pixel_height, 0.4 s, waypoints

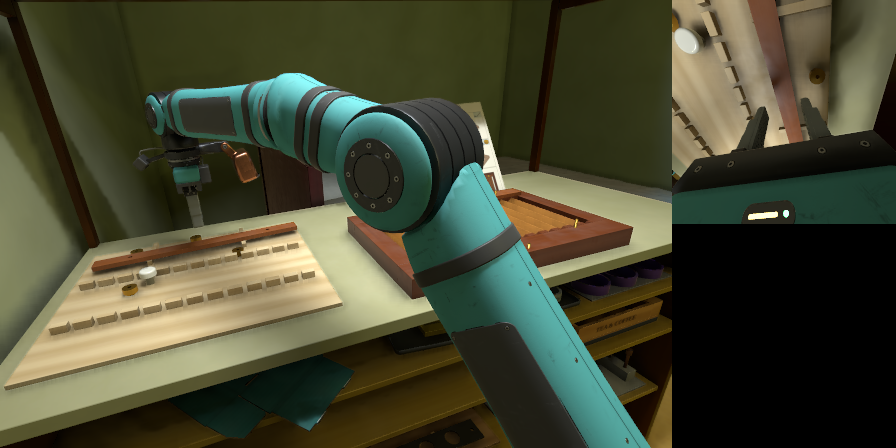R -326 257 737, 0 100 0, -37 0 93, 46. Base. Camera 346, -2 37 93, 100 7 0

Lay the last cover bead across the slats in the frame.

R197220081500500500500 B500500500
